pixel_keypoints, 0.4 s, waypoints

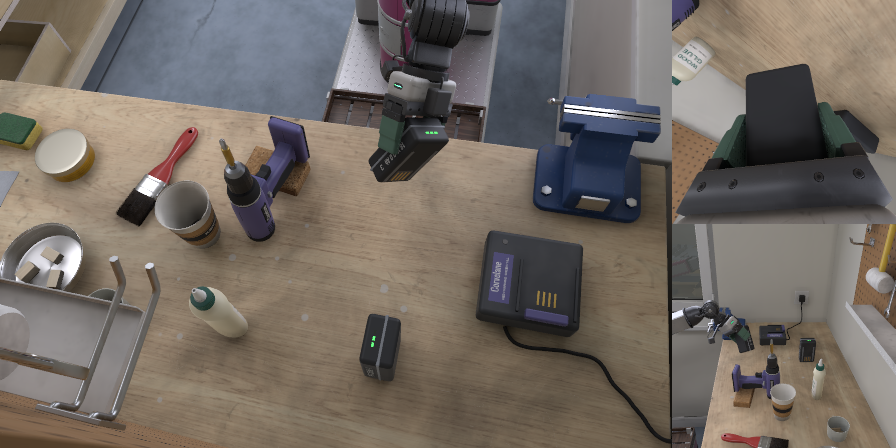R 114 -126 845, -18 90 39, 81 -9 59, 72. Camera 1734, -10 -43 -90

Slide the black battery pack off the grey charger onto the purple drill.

R558236519516345550566356500
